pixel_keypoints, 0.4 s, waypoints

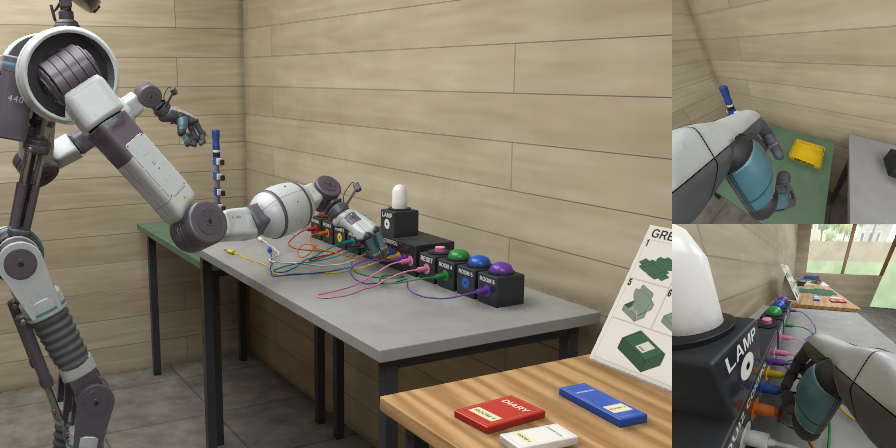R 129 99 2415, 48 83 29, 36 12 -93, 0, tips 21 46 132, 28 66 134, 9 54 89. L -489 -274 3011, 44 90 -2, -38 16 -91, 10, tips 24 -37 133, 26 -80 135, 9 -54 93. Base. Camera 553, -1 -98 -17

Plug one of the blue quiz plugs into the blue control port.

R524498501542550504546552497t504487501i498519501m499500503 L348339500361384502364383498t500501500i500499500m499499500 B500500500
